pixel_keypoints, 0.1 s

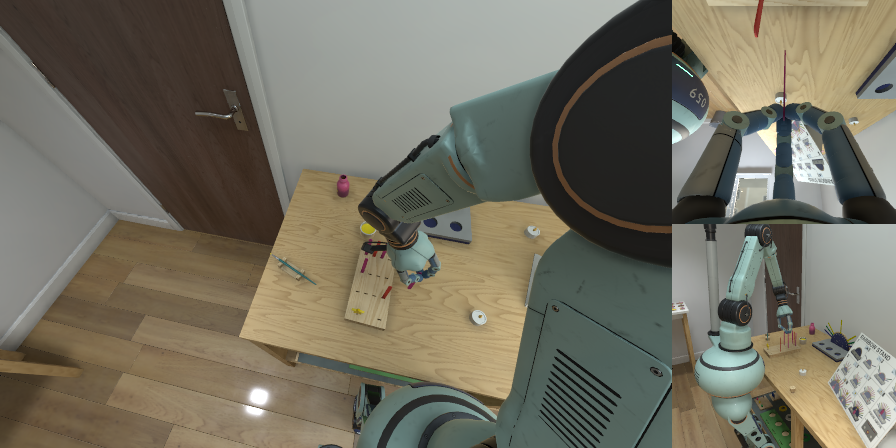R 197 115 617, 45 59 68, 65 -73 21, 1, tips 0 -9 146, 8 4 146, -7 4 146. Base. Head 12 57. Camera 756, 0 -54 -84

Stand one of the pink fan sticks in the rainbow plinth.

R588497519596544520599538518t500502499i498497498m502499499 B500500500 E499499
